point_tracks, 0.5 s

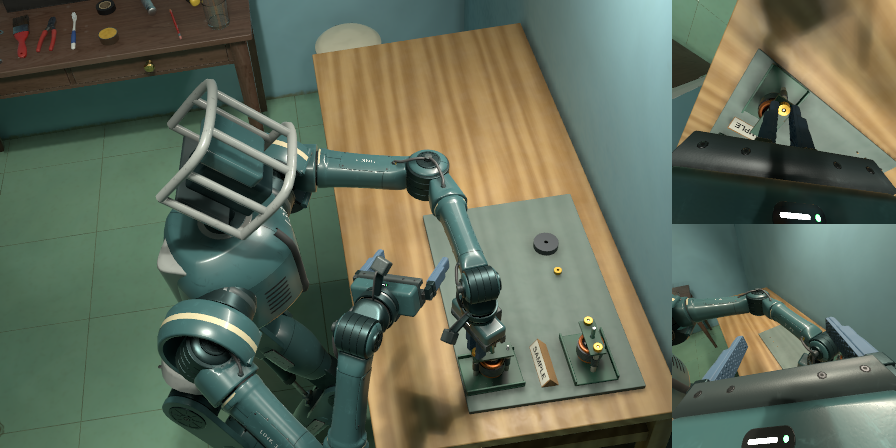R 128 64 1536, 45 -51 73, 87 9 -48, 110. L 279 247 1778, 8 66 75, -52 -61 60, 16. Base. Camera 1635, -10 -66 -75
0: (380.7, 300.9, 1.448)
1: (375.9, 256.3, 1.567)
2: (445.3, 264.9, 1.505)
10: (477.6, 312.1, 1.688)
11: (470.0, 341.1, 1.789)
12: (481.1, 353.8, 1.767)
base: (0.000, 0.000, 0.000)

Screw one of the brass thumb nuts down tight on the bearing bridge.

0: (380.9, 300.9, 1.448)
1: (376.1, 256.3, 1.567)
2: (445.5, 265.0, 1.505)
10: (478.4, 312.2, 1.686)
11: (474.7, 341.5, 1.786)
12: (478.2, 353.0, 1.768)
